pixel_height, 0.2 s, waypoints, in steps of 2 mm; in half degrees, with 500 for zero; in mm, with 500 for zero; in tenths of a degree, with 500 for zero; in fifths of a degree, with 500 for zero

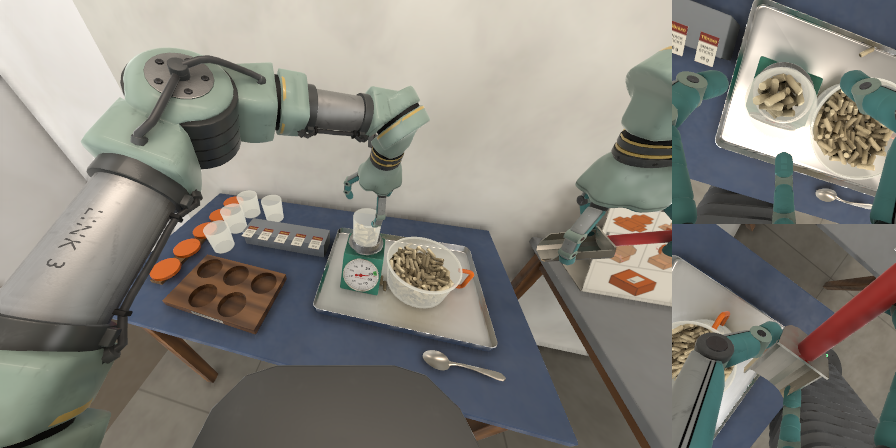R 430 255 274, 32 95 5, -12 10 -99, 88, tips 0 -11 147, 67 41 145, -54 42 145. L 87 323 463, -4 93 37, 81 -19 56, 96, tips 0 56 147, 48 -28 147, -49 -28 147. Base. Head 0 40. Camera 1369, 0 65 76, 100 0 0

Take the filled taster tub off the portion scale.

R593233557500500500485t500522486i499490502m505479502 L367213504501499499501t500500500i500500500m500500500 B500500500 E500500
